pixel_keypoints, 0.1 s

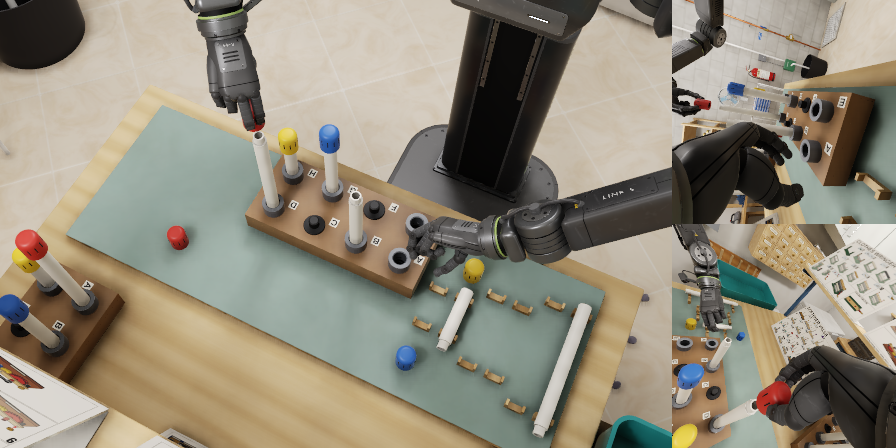R -118 -160 996, 2 45 89, 22 87 -45, 23, tips 13 21 105, 20 57 106, 6 57 105, -8 36 47, -18 35 43. L 145 58 1127, -45 66 60, 74 65 -16, 32, tips 13 -17 104, 20 -61 106, 5 -61 105, -8 -34 56, -18 -32 50. Base. Camera 1155, -3 -46 -89

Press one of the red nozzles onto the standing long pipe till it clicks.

R405246506416319502419344508t502524492i498488497m499488495r500500500l500500500 L637505479616590494587557494t500501500i500500500m500499500r500500500l500500500 B500500500
